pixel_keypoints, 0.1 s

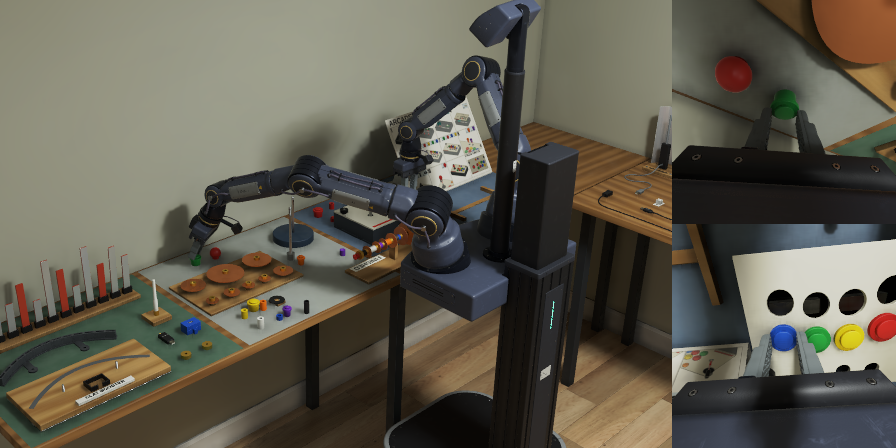R 241 -105 3181, 0 90 43, -73 29 -61, 29. L -421 85 2870, -39 77 51, -30 42 -86, 29. Base. Camera 1372, 0 -90 -44

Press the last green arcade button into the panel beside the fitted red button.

R572401500576448500566454500 L372496500357545502362537499 B500500500
